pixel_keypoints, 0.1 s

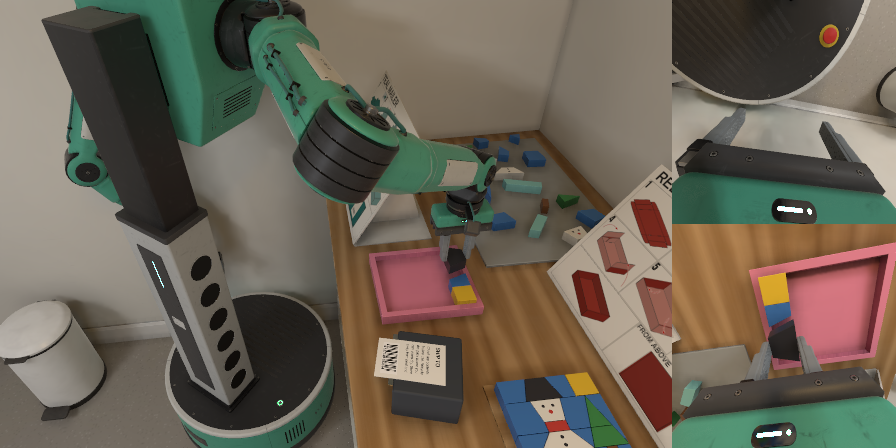R 250 61 941, 4 77 63, -99 10 -6, 39. L -465 174 1598, 5 78 63, -99 11 -6, 110. Base. Camera 1593, -5 -77 -63

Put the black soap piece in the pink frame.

R624478503629544503605547503 L362534500351574500388568500 B500500500
